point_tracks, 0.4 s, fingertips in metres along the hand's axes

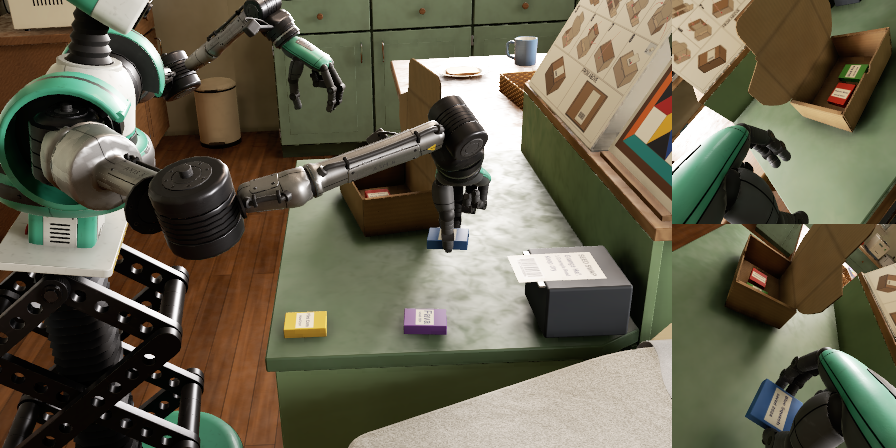R 166 14 1100, 6 91 41, 19 -42 89, 40, tips 15 18 124, 24 73 125, 7 73 125, -10 42 57, -22 41 52. L -45 -248 1555, 5 91 42, -94 -9 32, 57, tips 15 -11 125, 24 -83 126, 6 -83 125, -10 -40 66, -21 -39 60. Base. Camera 567, -5 -91 -42
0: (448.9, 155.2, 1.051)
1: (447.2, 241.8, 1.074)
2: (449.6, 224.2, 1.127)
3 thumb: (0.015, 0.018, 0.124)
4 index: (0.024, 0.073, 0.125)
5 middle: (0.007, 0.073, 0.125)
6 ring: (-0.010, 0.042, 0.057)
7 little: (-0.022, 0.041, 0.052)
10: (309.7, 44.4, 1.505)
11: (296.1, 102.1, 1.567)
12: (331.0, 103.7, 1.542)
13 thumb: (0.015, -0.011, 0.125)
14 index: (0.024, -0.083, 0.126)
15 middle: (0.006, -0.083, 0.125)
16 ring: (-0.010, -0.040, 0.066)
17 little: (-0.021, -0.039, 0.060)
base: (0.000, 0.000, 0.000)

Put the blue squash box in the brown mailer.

0: (435.8, 143.4, 1.072)
1: (429.8, 225.7, 1.105)
2: (441.0, 213.8, 1.141)
3 thumb: (0.016, 0.032, 0.121)
4 index: (0.023, 0.066, 0.124)
5 middle: (0.006, 0.066, 0.123)
6 ring: (-0.011, 0.042, 0.057)
7 little: (-0.021, 0.041, 0.052)
10: (309.9, 44.5, 1.504)
11: (296.3, 102.1, 1.567)
12: (331.2, 103.8, 1.542)
15 middle: (0.006, -0.083, 0.126)
16 ring: (-0.010, -0.040, 0.065)
